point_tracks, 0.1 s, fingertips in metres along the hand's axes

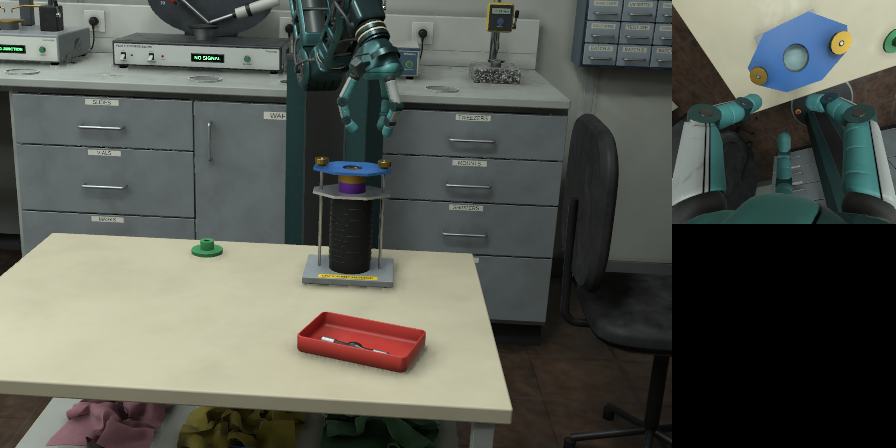R 72 -185 1661, -3 96 29, -58 -25 77, 59, tips 0 -38 153, 33 19 152, -33 19 152. Base. Camera 602, 3 -95 -30
0: (375.7, 60.6, 1.626)
1: (386.4, 128.5, 1.630)
2: (360.5, 121.5, 1.692)
3 thumb: (0.000, -0.038, 0.153)
4 index: (0.033, 0.019, 0.152)
5 middle: (-0.033, 0.019, 0.152)
base: (0.000, 0.000, 0.000)

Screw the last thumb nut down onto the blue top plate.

0: (367.9, 51.1, 1.655)
1: (378.3, 118.0, 1.660)
2: (353.0, 111.2, 1.721)
3 thumb: (0.000, -0.039, 0.152)
